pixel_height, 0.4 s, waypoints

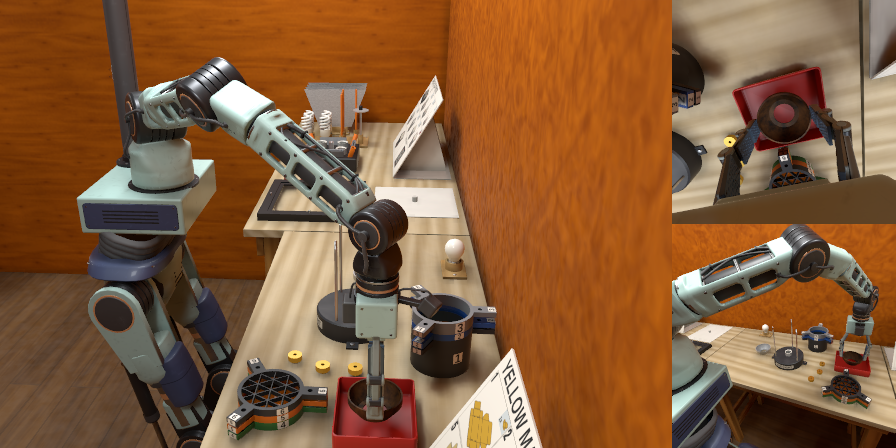R 57 651 861, 0 100 0, -7 0 -100, 87. Base. Camera 718, 0 39 92, 100 1 0

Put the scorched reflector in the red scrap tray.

R374399046500500500495 B500500500
